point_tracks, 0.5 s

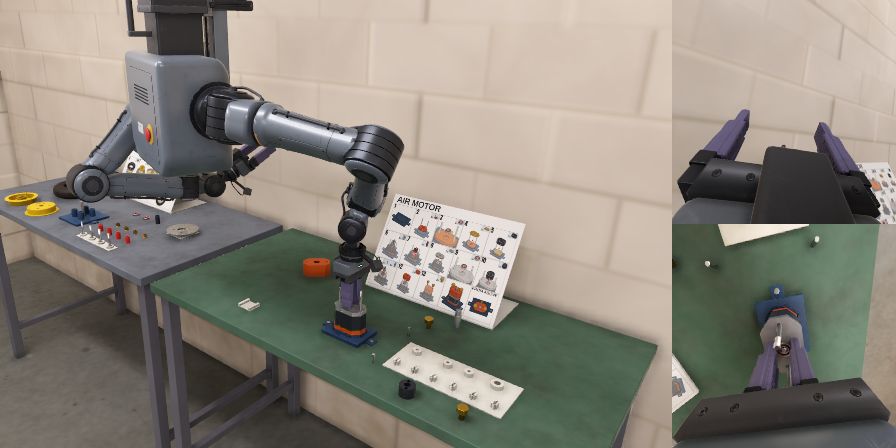R 39 199 1453, -2 94 35, -63 26 -73, 21. L -231 -252 1796, 74 -62 25, 52 31 -80, 94. Base. Camera 1640, 2 -94 -35
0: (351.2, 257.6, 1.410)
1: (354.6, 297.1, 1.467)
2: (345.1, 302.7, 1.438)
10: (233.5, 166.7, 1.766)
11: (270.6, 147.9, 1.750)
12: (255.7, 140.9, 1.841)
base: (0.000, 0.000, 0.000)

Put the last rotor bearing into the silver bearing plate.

0: (351.2, 258.3, 1.411)
1: (356.2, 296.7, 1.473)
2: (343.2, 304.5, 1.433)
